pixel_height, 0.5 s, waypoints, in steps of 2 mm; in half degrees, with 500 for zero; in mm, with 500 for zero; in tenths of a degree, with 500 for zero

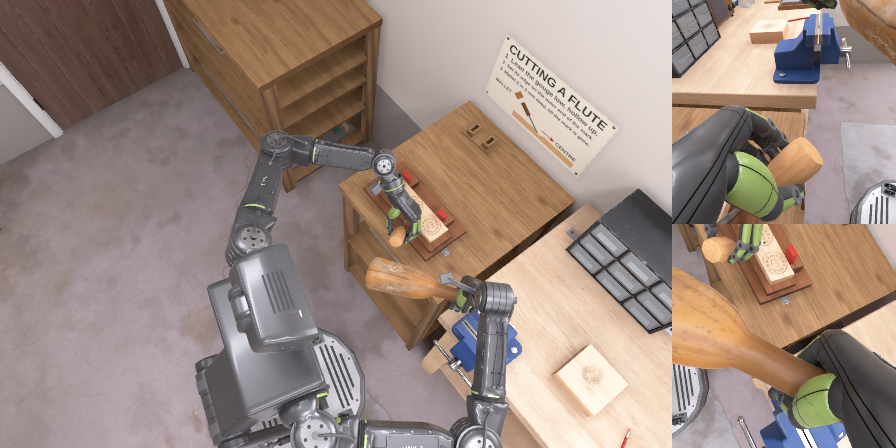R 270 1206 323, -29 91 -29, 31 37 88, 0, tips 13 47 120, 21 44 123, 4 44 122, -12 46 118, -27 47 108. L 153 1298 559, -20 87 -45, -89 3 46, 32, tips 16 -22 124, 21 -70 125, 4 -69 125, -13 -64 122, -27 -66 109. Base. Camera 2278, -2 91 42, 100 2 0

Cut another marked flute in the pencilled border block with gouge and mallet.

R453303537500500504500t512533479i497470478m502493496r500500500l500500500 L398233489499500500485t505462485i500522493m500510497r500504499l500500500 B500500500
